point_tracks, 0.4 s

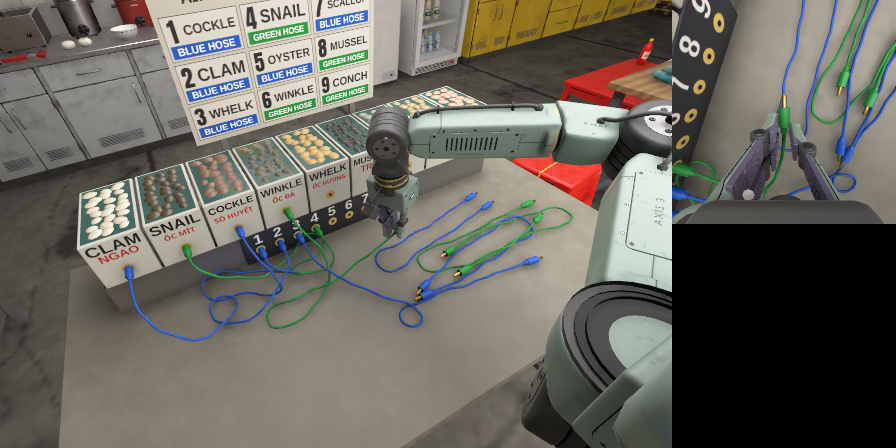R 129 9 773, 18 63 76, 77 39 -51, 14. Base. Camera 608, -6 -74 -67
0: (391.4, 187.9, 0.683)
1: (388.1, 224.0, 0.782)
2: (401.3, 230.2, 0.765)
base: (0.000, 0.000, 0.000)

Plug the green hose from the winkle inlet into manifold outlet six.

0: (391.9, 186.1, 0.687)
1: (383.9, 223.4, 0.784)
2: (393.3, 223.3, 0.782)
